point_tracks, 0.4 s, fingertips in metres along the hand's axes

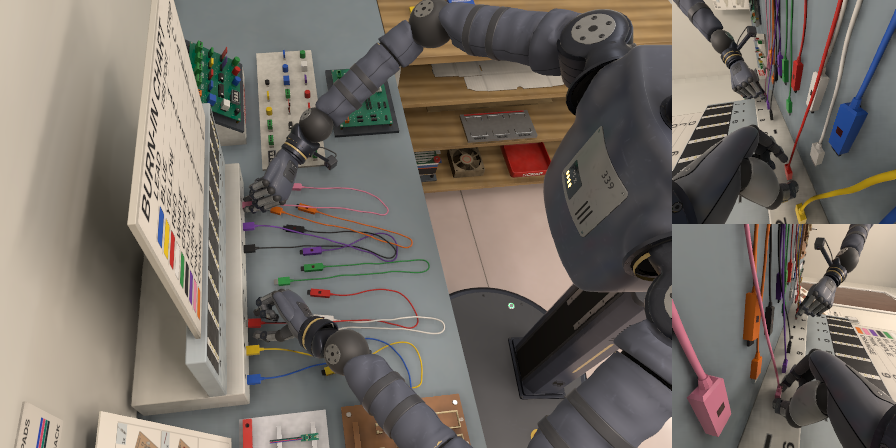R -187 -44 1144, -85 40 34, 13 78 -61, 2, tips 15 35 124, 16 59 126, 7 45 63, -10 43 56, -22 42 51. L -144 186 1002, -83 33 45, 8 86 -50, 16, tips 15 -25 125, 15 -69 125, 6 -43 74, -10 -40 66, -21 -40 59. Base. Camera 992, 2 -53 -85
0: (294.3, 178.5, 1.103)
1: (248.3, 198.7, 1.150)
2: (248.6, 206.5, 1.137)
3 thumb: (0.015, 0.035, 0.124)
4 index: (0.016, 0.059, 0.126)
5 middle: (0.007, 0.045, 0.063)
6 ring: (-0.010, 0.043, 0.056)
7 little: (-0.022, 0.042, 0.051)
10: (310.2, 304.8, 0.948)
11: (259.2, 330.8, 0.993)
12: (259.0, 312.4, 1.011)
13 thumb: (0.015, -0.025, 0.125)
14 index: (0.015, -0.069, 0.125)
15 middle: (0.006, -0.043, 0.074)
16 ring: (-0.010, -0.040, 0.066)
17 little: (-0.021, -0.040, 0.059)
base: (0.000, 0.000, 0.000)

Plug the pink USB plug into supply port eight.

0: (290.9, 178.9, 1.103)
1: (244.8, 199.2, 1.149)
2: (245.1, 206.3, 1.137)
3 thumb: (0.016, 0.057, 0.115)
4 index: (0.020, 0.035, 0.116)
7 little: (-0.021, 0.042, 0.051)
10: (309.2, 305.1, 0.949)
11: (258.3, 328.6, 0.997)
12: (258.2, 315.1, 1.010)
13 thumb: (0.015, -0.032, 0.125)
14 index: (0.015, -0.064, 0.125)
